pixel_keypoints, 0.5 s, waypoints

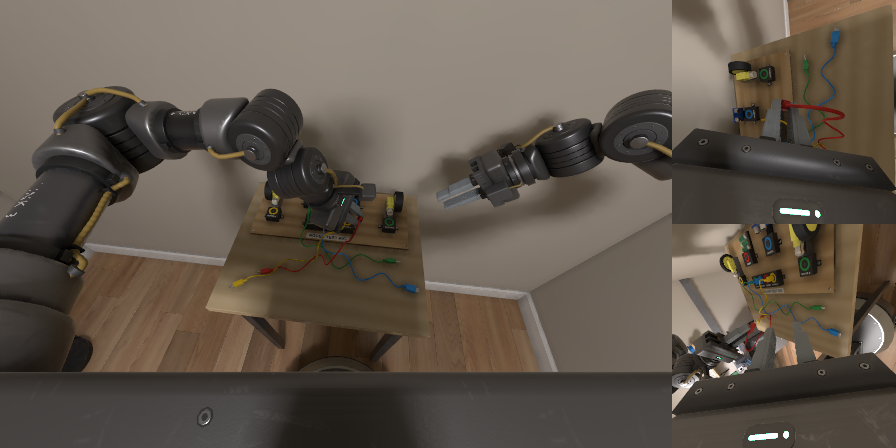R 245 -54 538, -70 35 62, 70 49 52, 25. L 46 -15 544, 50 30 81, -38 92 -11, 11. Base. Head 0 54. Camera 1422, 0 -59 -81

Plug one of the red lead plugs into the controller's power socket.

R670424500 L480458632501478631496470635 B500500500
